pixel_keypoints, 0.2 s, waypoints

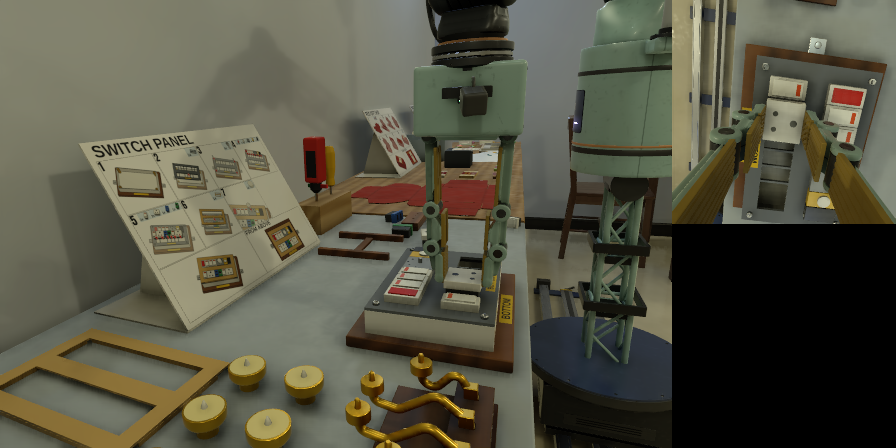R 165 50 571, 4 96 26, -93 -6 37, 44. Base. Camera 304, -5 -96 -26

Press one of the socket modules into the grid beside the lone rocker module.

R630435508648573511606568505 B500500500
